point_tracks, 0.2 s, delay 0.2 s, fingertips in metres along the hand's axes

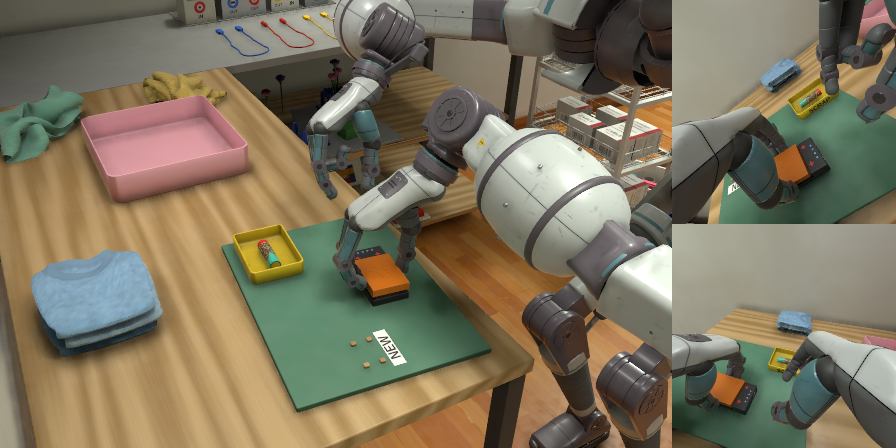R 20 -63 1112, 15 98 16, -94 19 -28, 23, tips 21 28 153, 22 88 155, 9 54 92. L 63 65 1040, 1 84 54, 94 -20 28, 51, tips 22 -20 153, 29 -91 155, 7 -92 155. Base. Camera 667, -1 -84 -55
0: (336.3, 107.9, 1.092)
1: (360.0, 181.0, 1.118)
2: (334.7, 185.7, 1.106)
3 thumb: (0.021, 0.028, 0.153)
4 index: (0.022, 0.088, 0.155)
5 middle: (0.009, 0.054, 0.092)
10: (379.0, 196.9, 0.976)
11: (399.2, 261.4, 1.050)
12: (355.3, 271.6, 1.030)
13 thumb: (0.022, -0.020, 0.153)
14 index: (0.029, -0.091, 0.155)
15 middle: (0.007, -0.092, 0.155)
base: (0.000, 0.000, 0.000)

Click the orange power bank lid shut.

0: (336.5, 107.8, 1.092)
1: (360.2, 181.0, 1.118)
2: (334.7, 185.7, 1.106)
3 thumb: (0.021, 0.027, 0.153)
10: (378.7, 210.0, 0.988)
11: (394.0, 273.8, 1.060)
12: (359.9, 281.9, 1.045)
13 thumb: (0.027, -0.072, 0.135)
14 index: (0.030, -0.059, 0.145)
15 middle: (0.006, -0.073, 0.149)
